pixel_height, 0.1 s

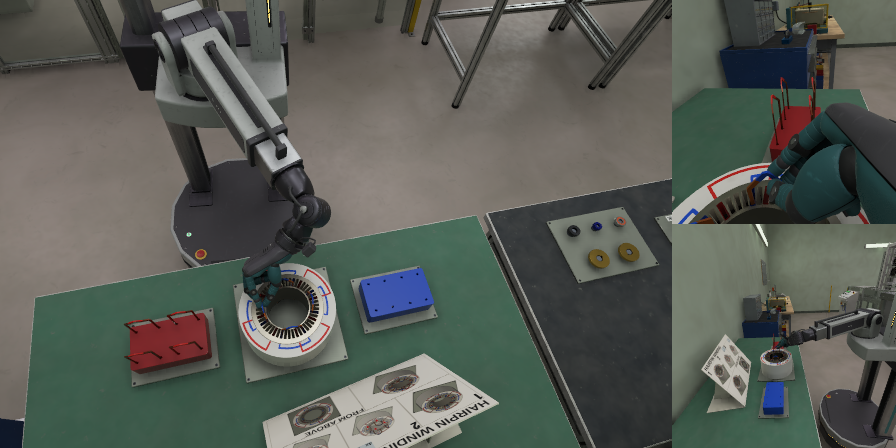R -96 922 297, 2 73 -69, -99 -7 -11, 0, tips 15 41 121, 23 54 121, 6 53 123, -8 29 71, -16 30 62. Base. Camera 1081, 6 88 47, 100 -7 0

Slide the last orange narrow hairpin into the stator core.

R261301153500500500500t502516493i498492497m499492496r500500498l501500501 B500500500
